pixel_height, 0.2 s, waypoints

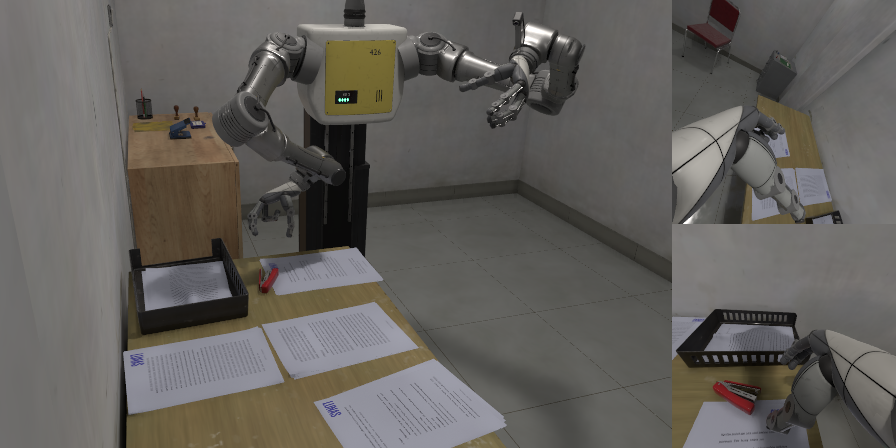R -162 653 1484, -4 88 -47, -100 -3 4, 77, tips 11 4 134, 26 97 135, 7 97 135, -11 43 71. L 308 235 1255, -89 41 -19, -34 -33 88, 104, tips 9 10 133, 25 -112 135, 6 -113 135, -11 -113 131. Camera 766, 1 39 92, 100 -2 0

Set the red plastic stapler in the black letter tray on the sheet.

R269240097502500500489t501505500i500494500m500495500r500500500 L478098531
